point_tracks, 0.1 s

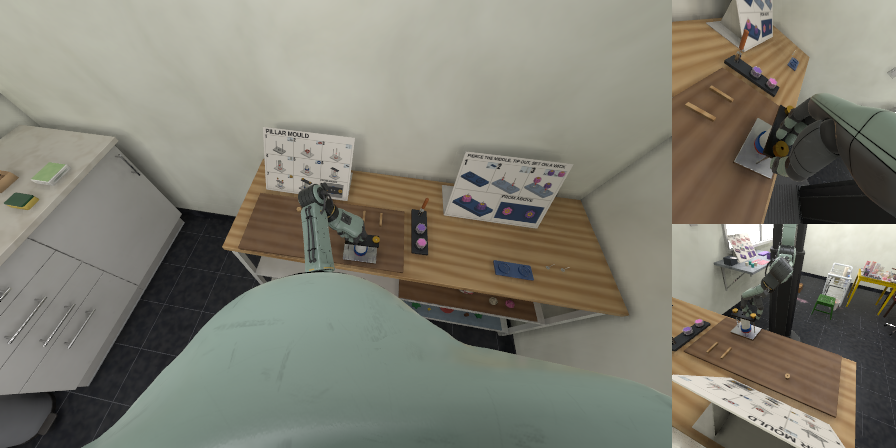R 53 44 943, 1 52 86, 98 19 -12, 33, tips 19 30 149, 31 82 150, 8 82 150, -14 49 78. Camera 979, 0 -52 -86
0: (350.1, 217.8, 0.840)
1: (341.9, 233.1, 0.946)
2: (355.4, 235.7, 0.940)
3: (0.019, 0.030, 0.149)
4: (0.031, 0.082, 0.150)
5: (0.008, 0.082, 0.150)
6: (-0.014, 0.049, 0.078)

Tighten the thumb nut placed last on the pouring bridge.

0: (350.1, 218.1, 0.840)
1: (341.7, 234.0, 0.944)
2: (355.6, 235.2, 0.941)
6: (-0.013, 0.048, 0.079)
